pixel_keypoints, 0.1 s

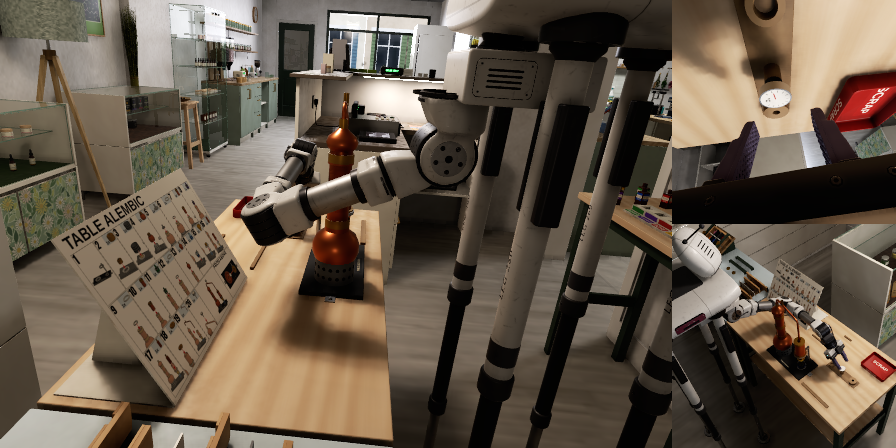R -115 -71 1372, -12 56 82, -99 -2 -13, 56. Base. Camera 511, 6 -93 -35

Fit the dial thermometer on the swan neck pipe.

R466437505476474505452473505 B500500500
